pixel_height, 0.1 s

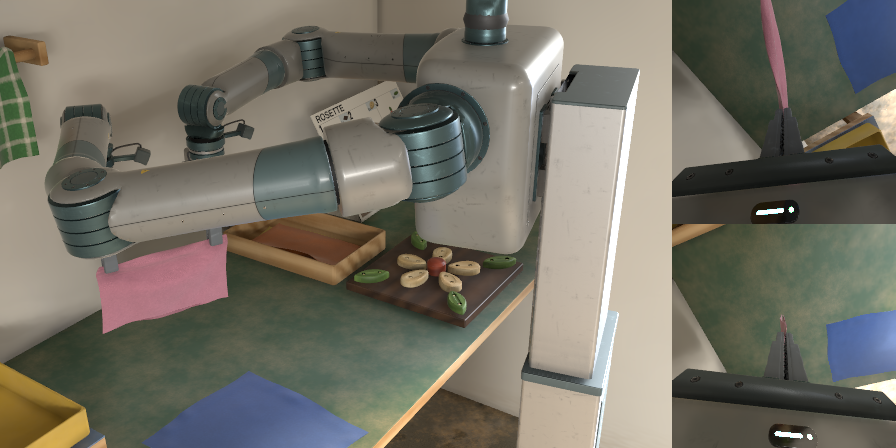R -247 673 1378, -1 100 0, 49 0 -87, 2. L -422 674 1278, 1 100 0, 49 0 -87, 2. Base. Camera 890, -1 43 90, 100 2 0

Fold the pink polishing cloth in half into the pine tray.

R229231218500522499498 L122248218500522501498 B500500500
